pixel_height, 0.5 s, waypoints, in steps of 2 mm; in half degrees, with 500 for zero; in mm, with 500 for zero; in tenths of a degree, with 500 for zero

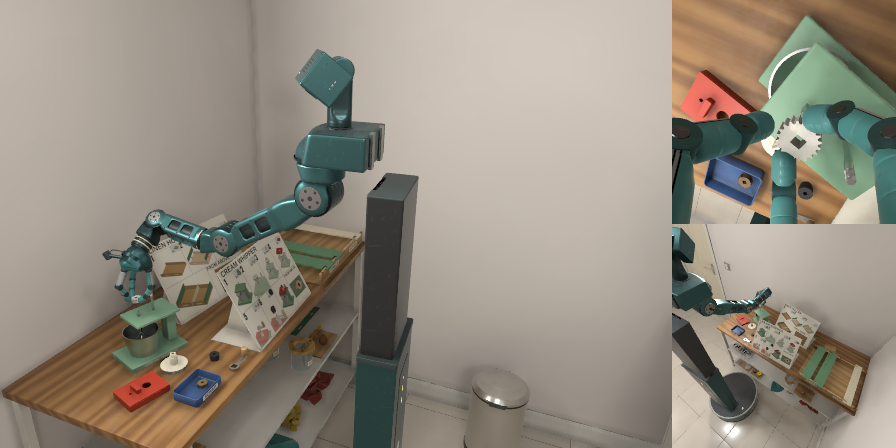R -609 803 1379, -13 97 -20, 53 24 81, 26, tips 0 -17 149, 21 12 151, -20 11 151. Base. Camera 1861, 1 37 93, 100 -2 0

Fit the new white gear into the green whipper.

R133300522500500500485t500500499i491495496m509495496 B500500500
